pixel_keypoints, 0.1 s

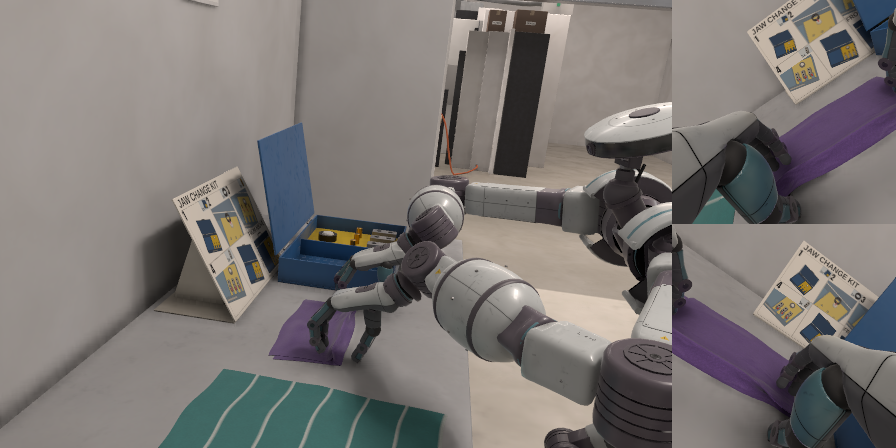R 55 186 1452, -25 92 30, -95 -30 10, 50, tips 22 24 153, 35 94 155, 9 94 155. L 9 247 1222, -26 92 30, 95 31 -10, 51, tips 22 -23 154, 34 -93 155, 9 -95 155. Base. Camera 598, 8 -96 -27

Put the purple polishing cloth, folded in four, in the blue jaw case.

R542536495549613492515601495t499491500i499502500m500503500 L526590494534680492495665495t500508499i500496499m500499500 B500500500
